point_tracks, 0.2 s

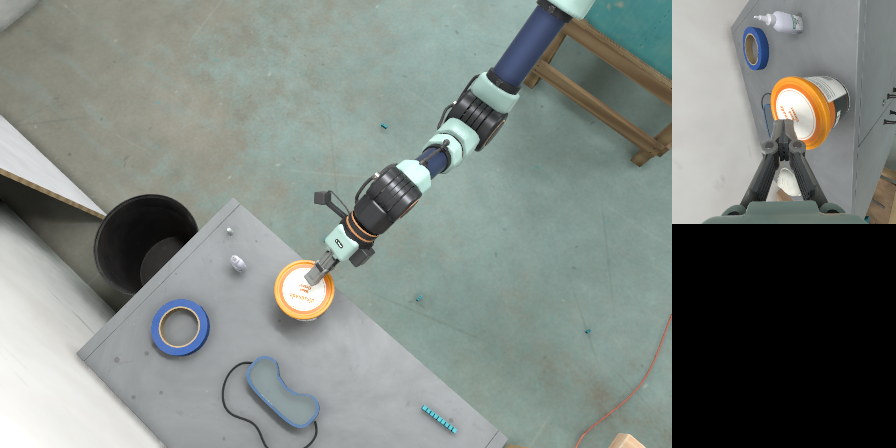R -41 98 1119, -59 64 49, 52 -16 84, 0. Base. Camera 1230, 0 -30 -95
0: (352.1, 235.1, 1.060)
1: (310.2, 276.7, 1.111)
2: (316.1, 274.2, 1.128)
base: (0.000, 0.000, 0.000)

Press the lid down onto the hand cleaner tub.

0: (352.0, 235.4, 1.061)
1: (310.0, 277.0, 1.111)
2: (315.9, 274.5, 1.128)
